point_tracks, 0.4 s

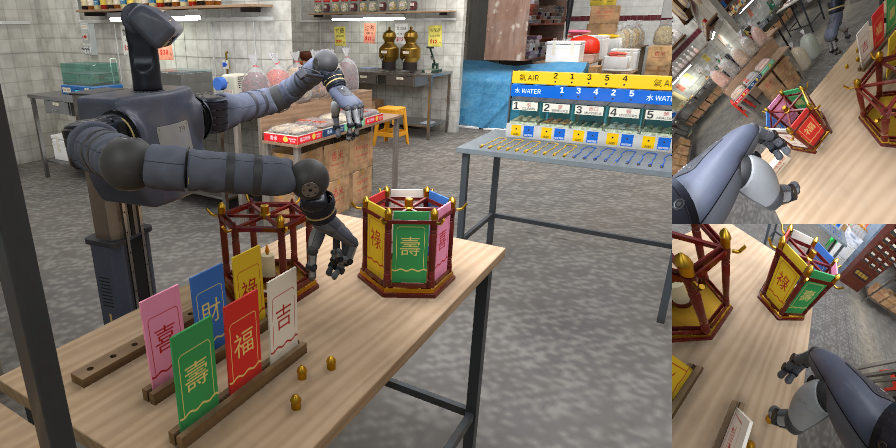R -26 98 1117, -21 95 24, 70 -2 71, 40, tips 15 19 124, 24 75 125, 7 74 126, -10 40 66, -21 39 59. L 25 -258 1593, 1 94 34, -62 -26 74, 40, tips 15 -19 124, 23 -75 126, 7 -74 125, -10 -41 66, -22 -39 60. Base. Camera 652, -1 -94 -34
0: (334.5, 214.8, 1.088)
1: (311.0, 272.7, 1.095)
2: (332.4, 270.1, 1.138)
3: (0.015, 0.019, 0.124)
4: (0.024, 0.075, 0.125)
5: (0.007, 0.074, 0.126)
6: (-0.010, 0.040, 0.066)
7: (-0.021, 0.039, 0.059)
10: (343.3, 90.9, 1.552)
11: (337.2, 132.0, 1.615)
12: (350.2, 135.0, 1.571)
13: (0.015, -0.019, 0.124)
14: (0.023, -0.075, 0.126)
15: (0.007, -0.074, 0.125)
16: (-0.010, -0.041, 0.066)
17: (-0.022, -0.039, 0.060)
base: (0.000, 0.000, 0.000)

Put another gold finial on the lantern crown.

0: (337.9, 250.0, 1.013)
1: (305.3, 307.4, 1.027)
2: (332.6, 309.0, 1.058)
7: (-0.021, 0.040, 0.059)
10: (343.3, 91.0, 1.552)
11: (337.1, 132.1, 1.615)
12: (350.3, 135.0, 1.571)
17: (-0.021, -0.039, 0.060)
